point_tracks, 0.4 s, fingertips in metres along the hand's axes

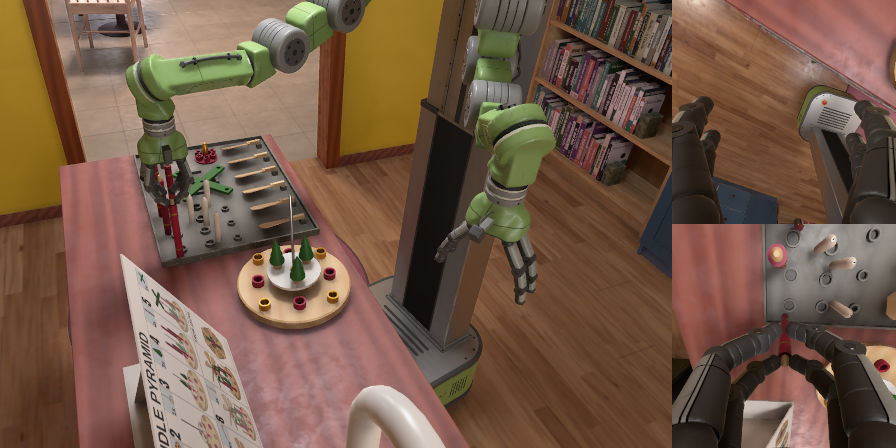R -348 -63 1222, -5 79 61, 90 -23 38, 3, tips 18 -9 147, 18 10 147, -18 12 147, -18 -11 147. L 247 77 973, -5 80 60, -76 -42 49, 126, tips 18 74 147, 18 -74 147, -18 -74 147, -18 74 147. Base. Camera 879, 4 -79 -61
0: (160.9, 142.7, 1.149)
1: (162.7, 194.2, 1.218)
2: (173.6, 191.9, 1.226)
3 thumb: (0.018, -0.009, 0.147)
4 index: (0.018, 0.010, 0.147)
5 middle: (-0.018, 0.012, 0.147)
6 ring: (-0.018, -0.011, 0.147)
10: (499.2, 210.9, 0.900)
11: (445.8, 249.8, 1.009)
12: (524.1, 290.2, 0.937)
13 thumb: (0.018, 0.074, 0.147)
14 index: (0.018, -0.074, 0.147)
15 middle: (-0.018, -0.074, 0.147)
16 ring: (-0.018, 0.074, 0.147)
base: (0.000, 0.000, 0.000)

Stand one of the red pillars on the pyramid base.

0: (160.1, 139.4, 1.143)
1: (162.6, 191.2, 1.212)
2: (172.3, 189.1, 1.220)
3 thumb: (0.018, 0.000, 0.143)
4 index: (0.018, -0.002, 0.142)
5 middle: (-0.018, -0.001, 0.142)
6 ring: (-0.018, 0.002, 0.142)
10: (499.2, 210.8, 0.900)
11: (445.8, 249.8, 1.008)
12: (524.1, 290.1, 0.937)
